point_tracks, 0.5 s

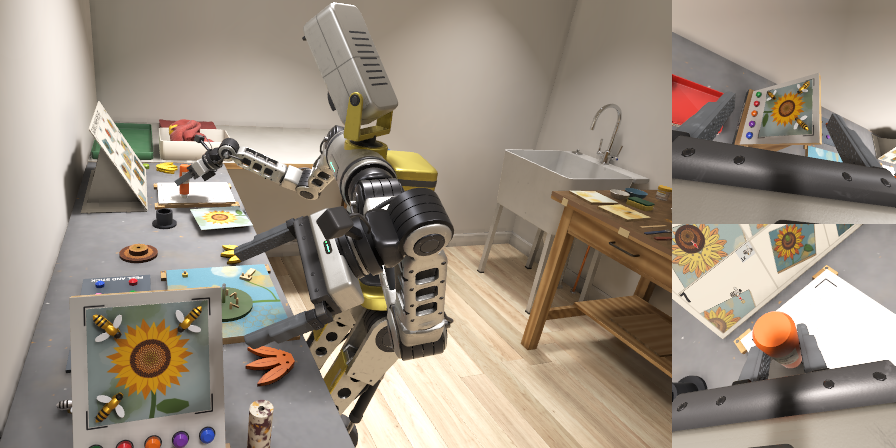R -521 -148 1666, -83 45 33, 18 -34 92, 31. L -98 79 572, -91 39 14, -22 -75 63, 110. Base. Camera 660, 12 -91 -39
0: (207.4, 161.9, 1.627)
1: (177.2, 181.2, 1.642)
2: (184.3, 177.3, 1.690)
10: (345.4, 252.1, 0.555)
11: (244.7, 247.7, 0.612)
12: (257.7, 341.6, 0.531)
base: (0.000, 0.000, 0.000)

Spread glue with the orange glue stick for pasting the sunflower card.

0: (216.0, 159.7, 1.674)
1: (187.5, 178.6, 1.694)
2: (192.8, 175.6, 1.732)
10: (345.3, 251.6, 0.556)
11: (244.7, 247.2, 0.613)
12: (257.7, 341.0, 0.531)
